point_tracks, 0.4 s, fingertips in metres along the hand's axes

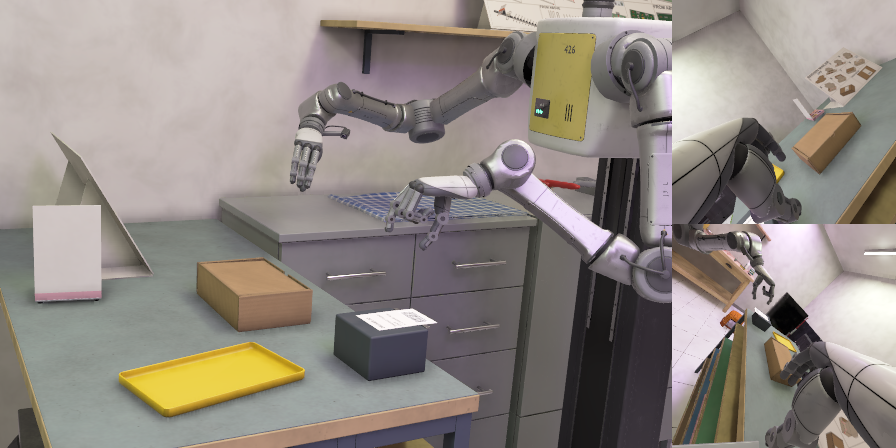R -75 -96 1958, -21 97 -8, 2 -7 -100, 69, tips 12 8 134, 25 94 135, 6 94 135, -11 94 131. L 133 17 1514, -47 88 12, 87 43 23, 37, tips 13 -14 134, 17 -86 136, 7 -47 80, -11 -43 72. Base. Camera 522, 6 -97 -22
0: (314.5, 134.9, 1.967)
1: (304.3, 185.4, 2.003)
2: (303.5, 180.8, 1.914)
3 thumb: (0.012, 0.008, 0.134)
4 index: (0.025, 0.094, 0.135)
5 middle: (0.006, 0.094, 0.135)
6 ring: (-0.011, 0.094, 0.131)
10: (437.7, 175.4, 1.500)
11: (419.4, 238.8, 1.521)
12: (393.5, 225.7, 1.508)
13 thumb: (0.013, -0.014, 0.134)
14 index: (0.017, -0.086, 0.136)
15 middle: (0.007, -0.047, 0.080)
16 ring: (-0.011, -0.043, 0.072)
base: (0.000, 0.000, 0.000)

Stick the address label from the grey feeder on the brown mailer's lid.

0: (314.6, 134.9, 1.967)
1: (304.3, 185.3, 2.002)
2: (303.6, 180.7, 1.914)
3 thumb: (0.012, 0.009, 0.134)
4 index: (0.025, 0.093, 0.135)
5 middle: (0.006, 0.093, 0.135)
10: (454.9, 179.0, 1.454)
11: (431.2, 242.6, 1.467)
12: (413.4, 233.1, 1.453)
13 thumb: (0.014, -0.026, 0.134)
14 index: (0.016, -0.074, 0.136)
